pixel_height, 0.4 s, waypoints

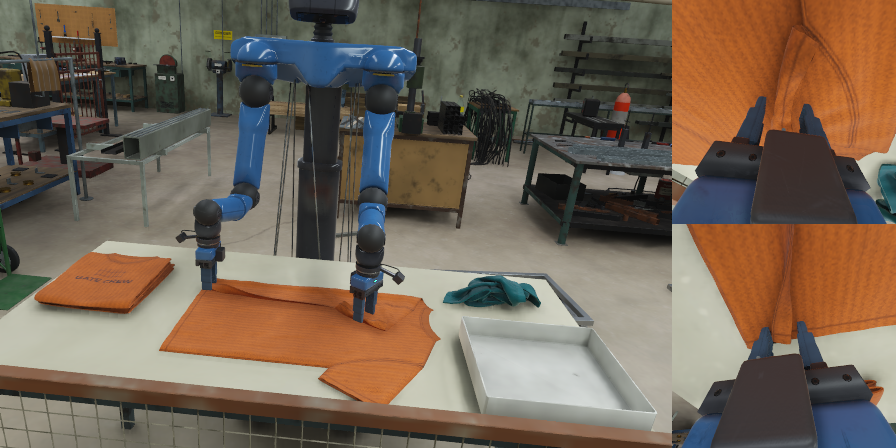R -337 705 1342, 0 100 0, -7 0 -100, 37. L 123 702 1208, 0 100 0, 59 0 81, 50. Base. Camera 736, 2 35 94, 100 -6 0

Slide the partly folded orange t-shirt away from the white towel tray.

R208278044497500500513 L362309047494500501501 B500500500
